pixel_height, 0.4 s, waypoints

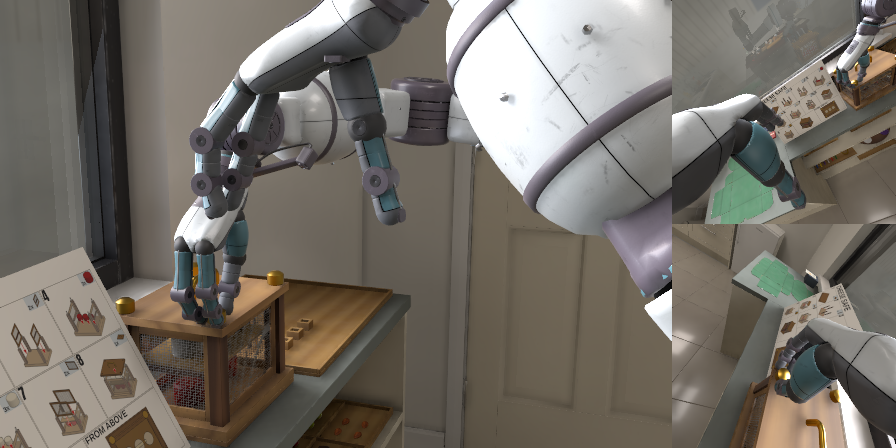R -156 354 1041, 2 100 4, -48 5 -88, 17, tips 20 39 153, 34 76 155, 9 77 155. L -26 133 664, 0 100 -1, 94 0 -33, 119, tips 21 14 152, 30 -130 154, 6 -130 154. Base. Camera 543, 0 23 97, 100 0 0

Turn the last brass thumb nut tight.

R216306190500567501485t502508498i499495499m500496499 L303197410 B500500500
